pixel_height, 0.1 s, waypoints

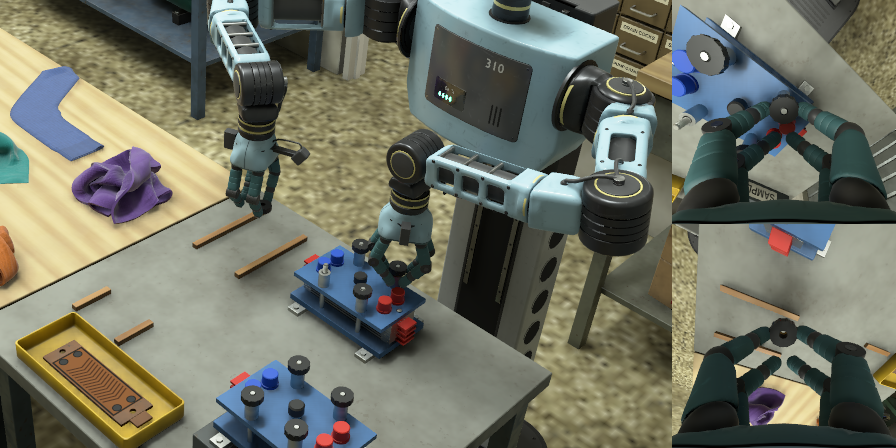R -51 979 1420, 0 100 1, -35 1 -94, 23, tips 18 -20 131, 19 19 131, -19 11 128, -19 -11 128. L 190 1015 1299, 0 100 0, 99 0 -10, 24, tips 19 20 131, 19 -20 131, -19 -11 129, -19 10 128. Base. Camera 1125, 5 58 81, 100 -9 0

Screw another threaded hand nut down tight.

R252200146499500500484t500508498i504487495m500498500r500502500 L394271110500533499485t500494498i500509497m500499500r500502501 B500501500
